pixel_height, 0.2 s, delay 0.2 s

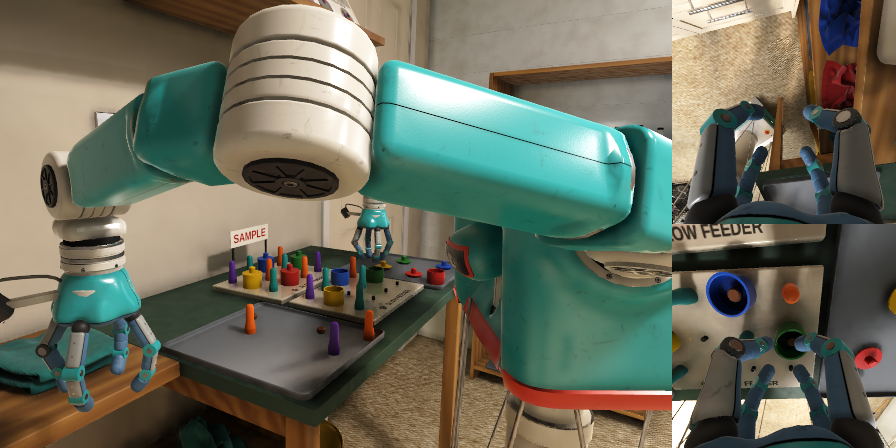R 99 275 1151, -1 100 0, 98 1 21, 36, tips 0 -25 123, 25 0 123, 0 25 123, -24 0 123. L -252 252 453, 0 100 0, -100 0 -5, 60, tips 0 37 123, 37 0 123, 0 -37 123, -37 0 123. Base. Camera 363, 0 16 99, 100 -1 0

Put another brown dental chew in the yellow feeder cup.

R351244128500492500492t500501499i498500499m500498499r502500499 L101380111500500500501t500501500i501500500m500500500r500500500 B500500500
